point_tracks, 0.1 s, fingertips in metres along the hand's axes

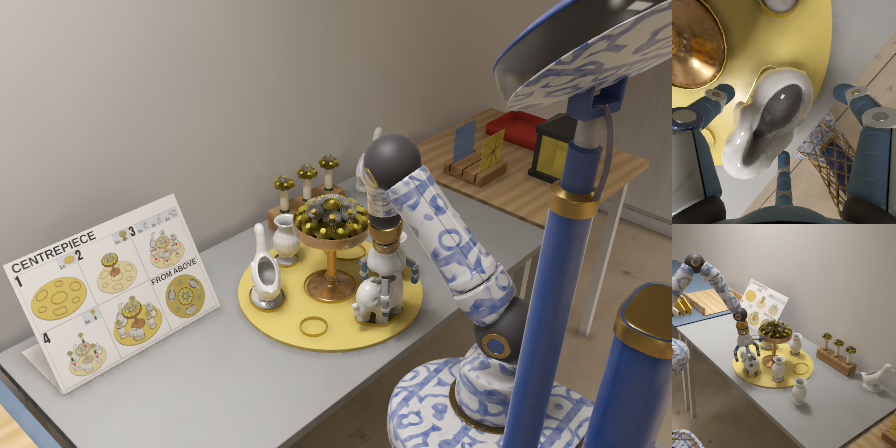R 123 152 1695, 8 71 70, 79 39 -48, 119, tips 0 -68 147, 59 34 147, -58 34 147. Base. Camera 1130, 1 -85 -53
0: (385.6, 253.2, 1.611)
1: (363.3, 275.1, 1.728)
2: (411.9, 300.6, 1.662)
3 thumb: (0.000, -0.068, 0.147)
4 index: (0.059, 0.034, 0.147)
5 middle: (-0.058, 0.034, 0.147)
base: (0.000, 0.000, 0.000)

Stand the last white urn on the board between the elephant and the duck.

0: (385.1, 241.2, 1.585)
1: (363.1, 264.7, 1.702)
2: (411.4, 289.5, 1.637)
3 thumb: (0.000, -0.064, 0.147)
4 index: (0.056, 0.033, 0.147)
5 middle: (-0.056, 0.033, 0.147)
